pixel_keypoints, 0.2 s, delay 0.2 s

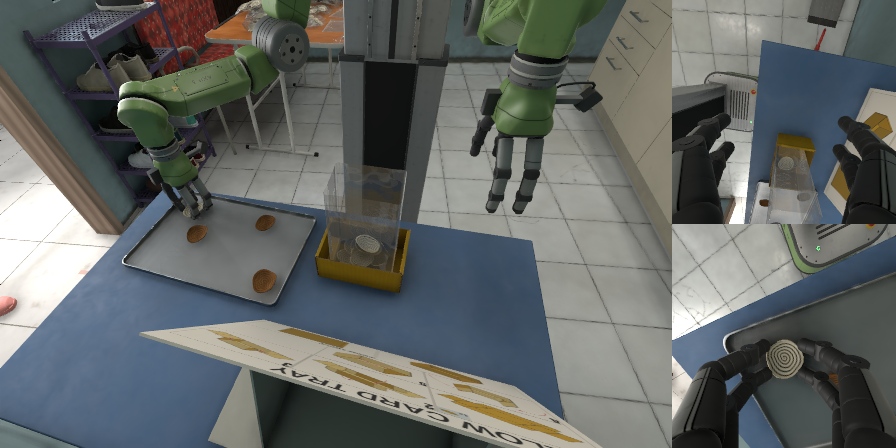R -344 -44 799, 5 68 73, 80 41 -44, 29, tips 18 -22 147, 18 23 147, -18 24 147, -18 -22 147. L 250 -78 520, 5 69 73, -11 73 -68, 120, tips 19 68 146, 18 -68 147, -18 -68 147, -18 68 146. Base. Camera 555, -5 -68 -73

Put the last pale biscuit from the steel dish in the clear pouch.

R333381436350445439360453447t500503499i500497499m500496499r500502499 L685316500668473496648386503t500500500i500500500m500499500r500499500 B500500500
